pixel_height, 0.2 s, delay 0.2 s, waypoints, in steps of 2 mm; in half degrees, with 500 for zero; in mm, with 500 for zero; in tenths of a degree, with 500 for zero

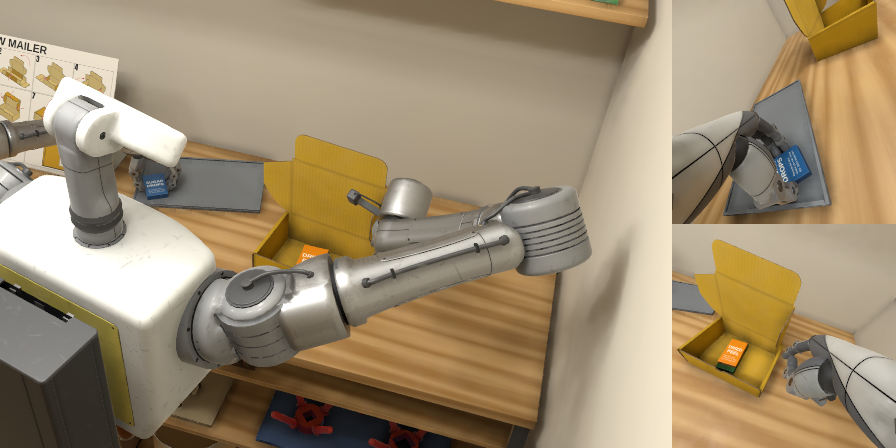R 132 1113 1150, -32 95 -8, 40 21 89, 0, tips 27 85 102, 31 119 131, 5 44 70, -11 41 63. L -356 1284 1544, 0 100 0, -96 0 -29, 45, tips 14 -22 134, 25 -83 135, 6 -84 135, -11 -83 131. Base. Camera 2111, 4 67 74, 100 -6 0

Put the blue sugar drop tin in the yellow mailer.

R372257499500499500500t500500501m500499500r500500500 L153178423500500500486t501484497i499510499m500505499r500502501 B501500500
